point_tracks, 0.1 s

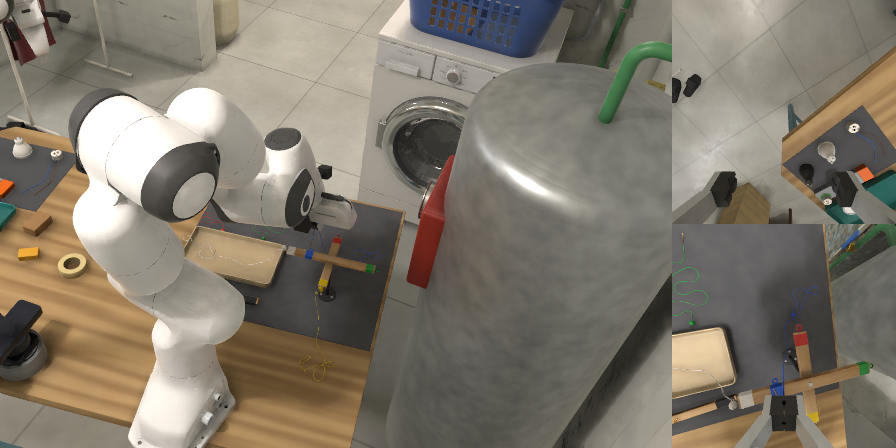R -45 -1 1420, 18 55 81, 92 20 -35, 1. L -804 -472 1760, -3 66 75, 55 64 -54, 80. Camera 1218, 7 -69 -72
0: (301.6, 189.8, 1.323)
1: (309.8, 221.7, 1.424)
2: (318.5, 223.7, 1.417)
10: (20.9, 6.4, 1.670)
11: (41.2, 56.4, 1.733)
12: (30.0, 37.9, 1.787)

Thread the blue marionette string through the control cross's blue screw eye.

0: (302.2, 190.0, 1.325)
1: (309.5, 221.7, 1.427)
2: (319.8, 224.0, 1.419)
